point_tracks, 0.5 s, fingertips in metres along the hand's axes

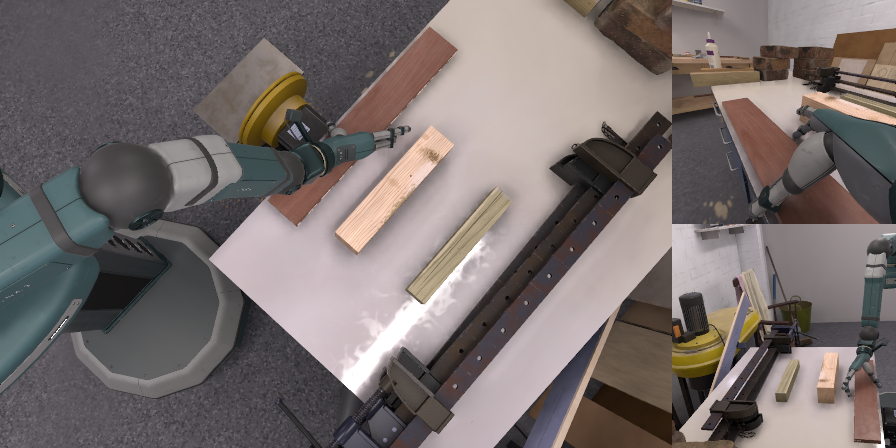R 47 -196 1091, 13 -50 86, 99 8 -10, 96, tips 16 -13 123, 27 144 97, 1 115 124. Camera 1914, 0 -15 -99
0: (352.0, 149.2, 0.988)
1: (329.6, 124.8, 1.097)
2: (386.3, 128.5, 1.085)
3 thumb: (0.016, -0.013, 0.123)
4 index: (0.027, 0.144, 0.097)
5 middle: (0.001, 0.115, 0.124)

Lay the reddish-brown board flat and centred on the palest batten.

0: (357.0, 134.3, 0.976)
1: (325.8, 133.9, 1.094)
2: (382.1, 126.1, 1.092)
3 thumb: (0.015, -0.012, 0.123)
5 middle: (0.009, 0.114, 0.125)
